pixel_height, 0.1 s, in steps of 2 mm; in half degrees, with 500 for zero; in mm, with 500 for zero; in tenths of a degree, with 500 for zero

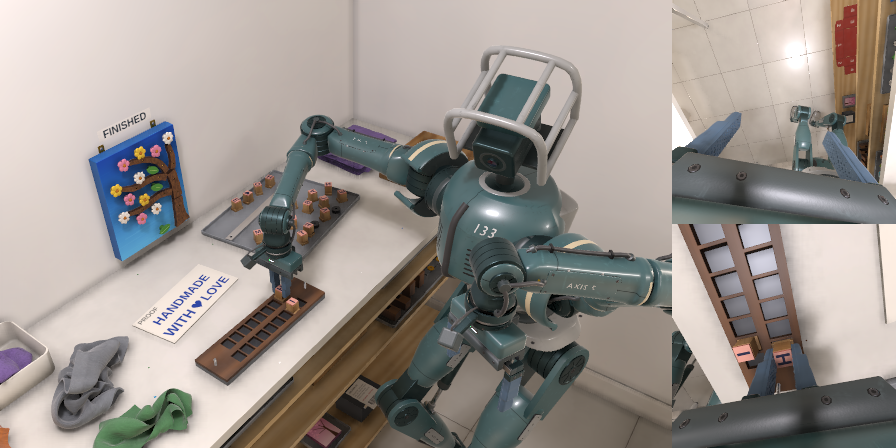R -150 1079 1215, 0 100 0, -80 0 59, 21. L 201 763 664, 0 100 0, -48 0 88, 110. Base. Camera 1927, -1 59 81, 100 1 0

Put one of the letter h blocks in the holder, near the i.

R280290421500500500492 L478373582 B500500500
